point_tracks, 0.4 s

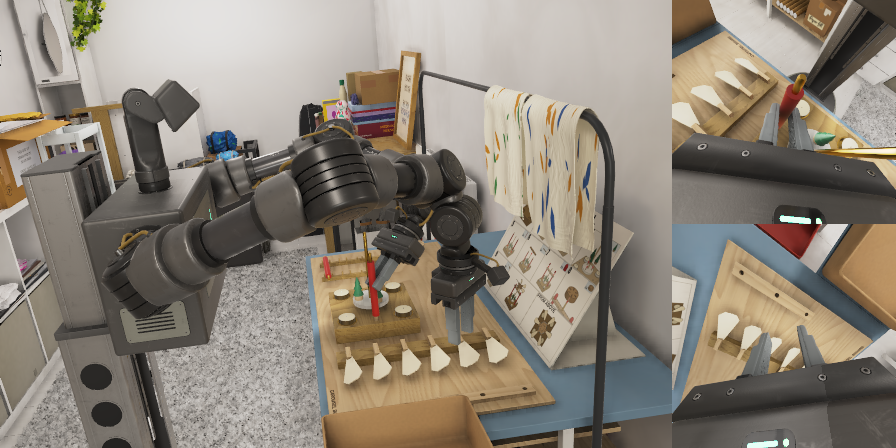R 221 189 1007, 11 94 32, -64 31 -70, 37. L 85 128 1243, -55 82 -19, -57 -20 79, 14. Base. Camera 1407, -11 -94 -32
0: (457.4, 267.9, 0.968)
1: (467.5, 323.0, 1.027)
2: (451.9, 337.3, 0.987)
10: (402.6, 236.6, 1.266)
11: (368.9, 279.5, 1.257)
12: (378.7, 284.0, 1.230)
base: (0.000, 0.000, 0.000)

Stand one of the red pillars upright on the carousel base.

0: (457.3, 267.8, 0.968)
1: (467.3, 322.9, 1.027)
2: (451.8, 337.3, 0.987)
10: (402.9, 240.9, 1.269)
11: (370.7, 284.4, 1.256)
12: (377.8, 287.7, 1.237)
